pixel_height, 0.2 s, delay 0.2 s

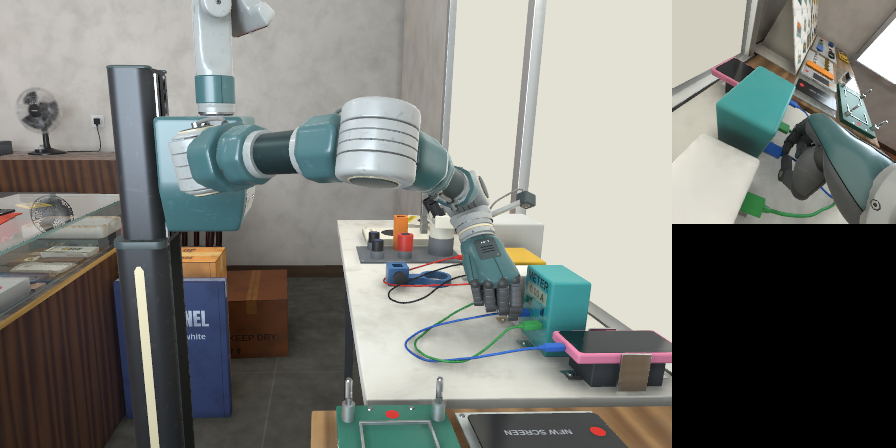R 281 323 728, 20 98 0, 2 0 -100, 0, tips 13 39 105, 19 52 108, 7 45 63, -10 43 55, -22 42 51. Base. Camera 358, 0 22 97, 100 -1 0

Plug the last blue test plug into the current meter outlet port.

R511317036500500499500t507516491i504484489m500500500r500500500l500500500 B500500500
